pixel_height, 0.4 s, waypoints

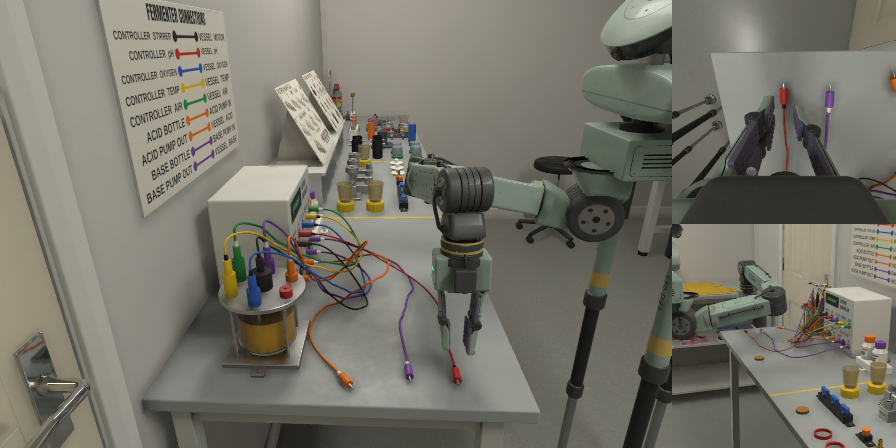R 181 455 613, -1 99 -11, -100 0 10, 24. Base. Camera 528, -1 37 93, 100 4 0

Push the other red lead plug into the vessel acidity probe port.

R455363021499498500500 B500500500
